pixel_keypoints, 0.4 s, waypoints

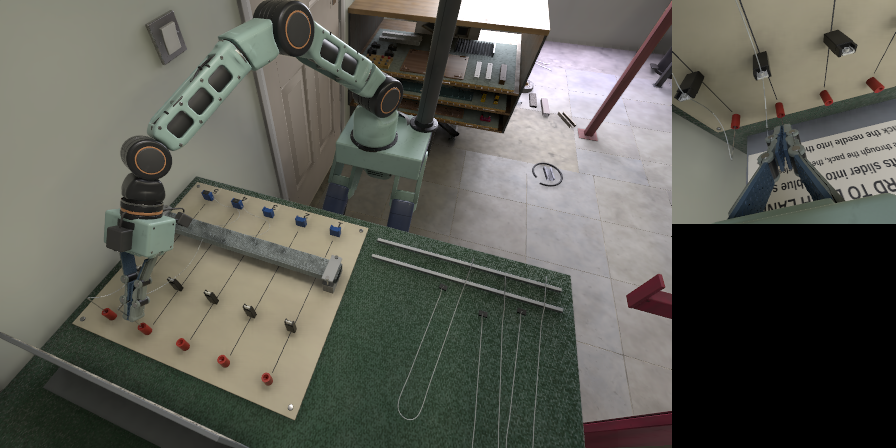R -372 157 605, -21 95 22, 94 25 -23, 0. Base. Camera 644, -2 -62 -78

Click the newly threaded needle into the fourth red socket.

R309543525298629525309635523 B500500500
